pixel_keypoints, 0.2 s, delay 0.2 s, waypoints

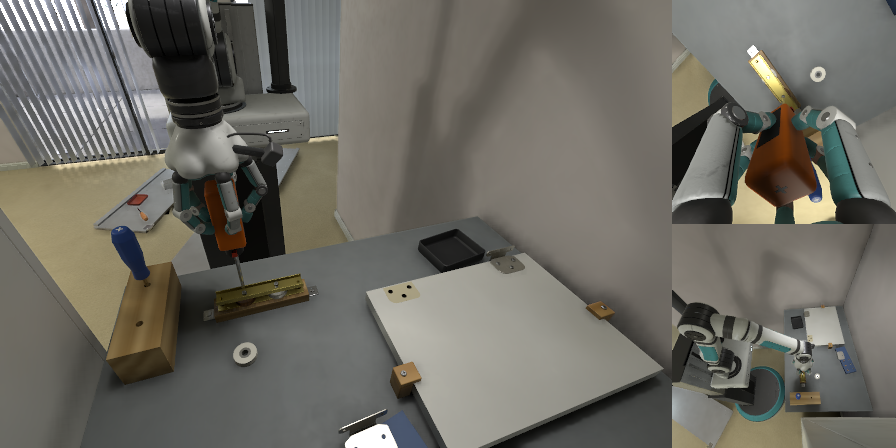R -171 -9 483, 0 81 59, -95 18 -25, 38, tips 0 -29 145, 25 -8 144, 14 22 144, -14 22 144, -26 -8 144. Camera 493, 1 -80 -59

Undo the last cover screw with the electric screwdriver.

R371392521404497514376504522t500532480i462512470m477467470r522467470l539511470
